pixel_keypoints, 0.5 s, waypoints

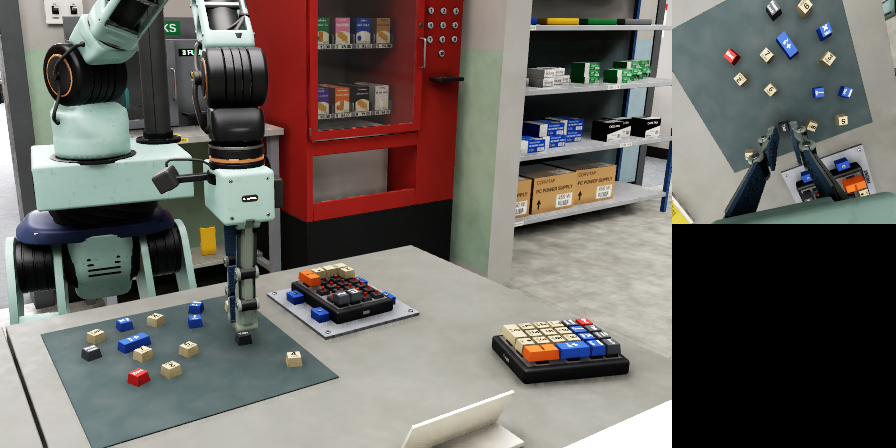R -115 105 847, 0 96 28, -40 -26 88, 22. Camera 385, 0 -96 -28

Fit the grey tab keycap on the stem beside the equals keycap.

R402489499409638499399620499
